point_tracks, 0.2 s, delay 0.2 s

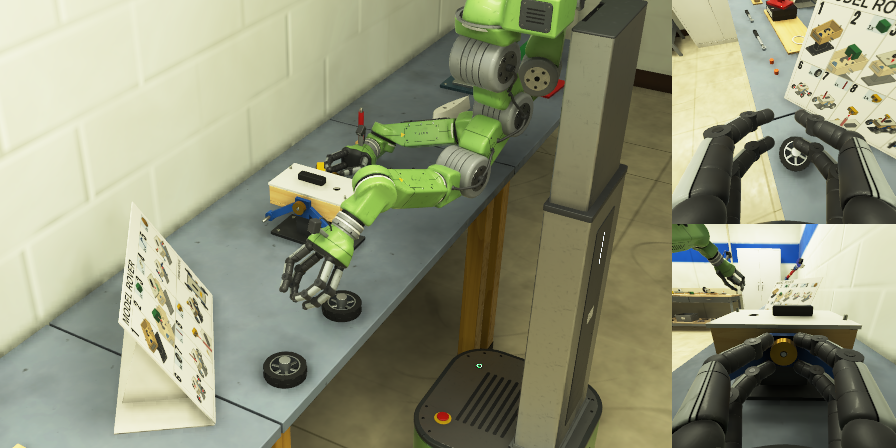R 2 -119 2398, -51 46 -73, -86 -30 41, 21, tips 19 -18 147, 18 19 147, -18 19 146, -18 -19 146. L -75 135 1820, -59 80 -8, -63 -41 66, 22, tips 18 19 147, 18 -19 146, -18 -19 147, -18 20 146. Base. Camera 1293, 0 -85 -53
0: (359.1, 156.3, 2.485)
1: (342.9, 178.2, 2.389)
2: (328.9, 173.7, 2.406)
3: (0.019, -0.018, 0.147)
4: (0.018, 0.019, 0.147)
5: (-0.018, 0.019, 0.146)
6: (-0.018, -0.019, 0.146)
10: (333.1, 243.0, 1.829)
11: (289.4, 288.4, 1.834)
12: (302.7, 298.5, 1.806)
13: (0.018, 0.019, 0.147)
14: (0.018, -0.019, 0.146)
15: (-0.018, -0.019, 0.147)
16: (-0.018, 0.020, 0.146)
base: (0.000, 0.000, 0.000)

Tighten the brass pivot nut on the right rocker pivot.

0: (359.1, 156.2, 2.485)
1: (339.7, 182.9, 2.402)
2: (332.1, 168.7, 2.393)
6: (-0.018, -0.018, 0.146)
10: (333.1, 243.1, 1.829)
11: (289.3, 288.5, 1.834)
12: (302.7, 298.5, 1.806)
16: (-0.018, 0.020, 0.147)
